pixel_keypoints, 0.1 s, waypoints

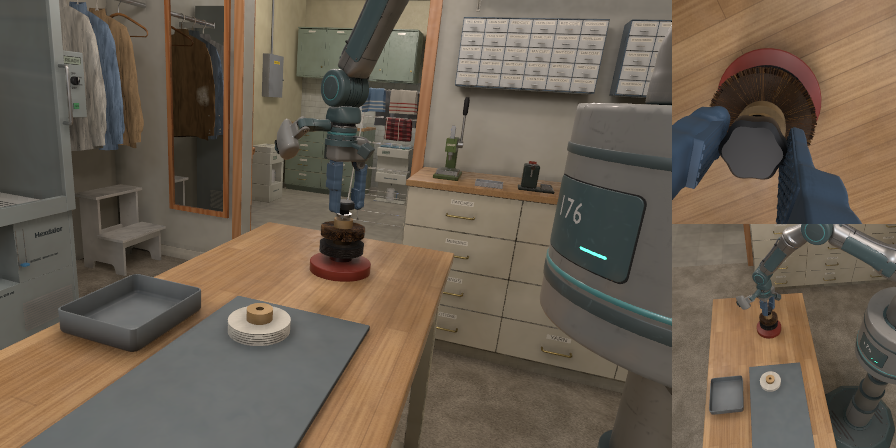R 2 -38 1012, -7 96 26, -87 7 -49, 40. Base. Camera 1202, 7 -96 -26

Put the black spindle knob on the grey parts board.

R506391494509471499495476490 B500500500
